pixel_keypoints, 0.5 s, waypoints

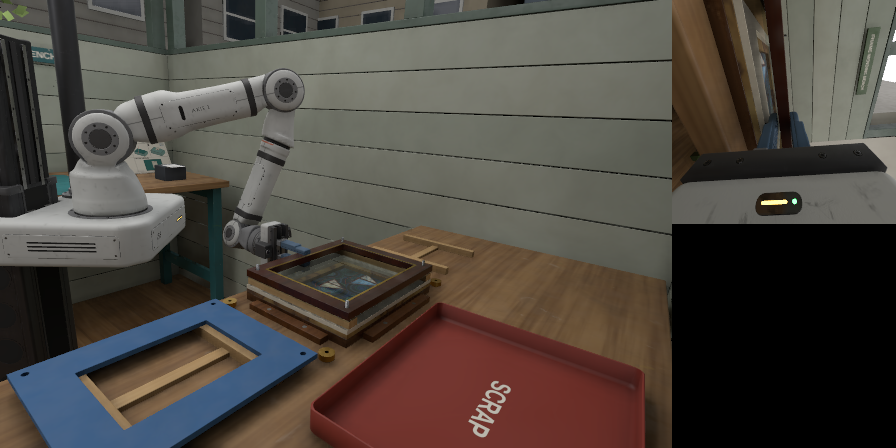R -72 74 858, 78 20 -60, 5 -96 -26, 17. Base. Camera 351, 5 -96 -26

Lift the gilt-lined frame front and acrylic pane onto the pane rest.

R433499492469519488469506493 B500500500
